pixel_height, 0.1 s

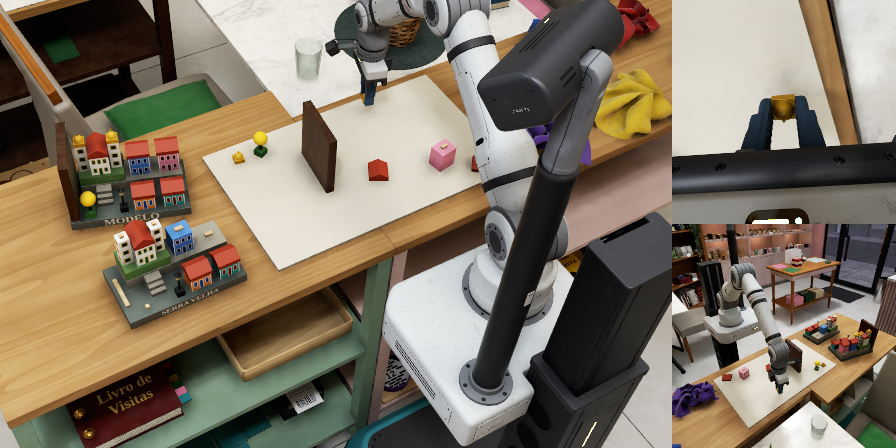R 137 1379 1546, 0 100 0, -25 0 97, 21. Base. Camera 1437, 4 76 64, 100 -5 0

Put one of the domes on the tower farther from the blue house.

R361083106500499500479
